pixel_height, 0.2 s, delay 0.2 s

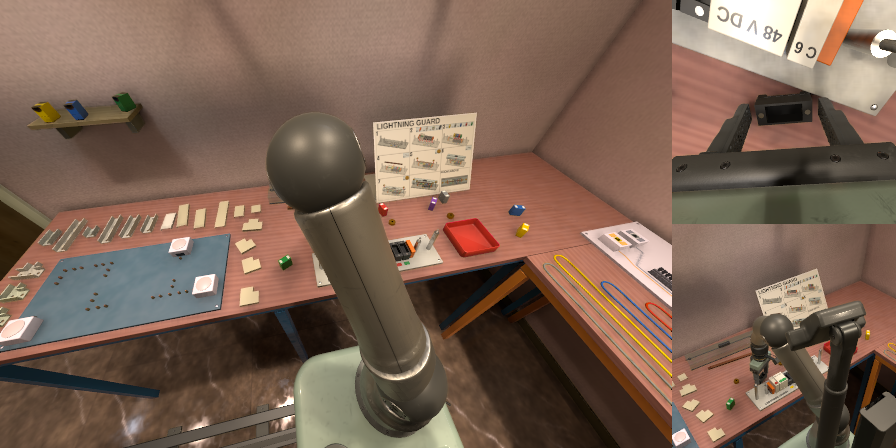R 17 604 461, 0 100 0, -80 0 -61, 71. Base. Head -12 49. Camera 632, 0 75 66, 100 0 0

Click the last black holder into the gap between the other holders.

R340239024500500500500 B500500500 E500500
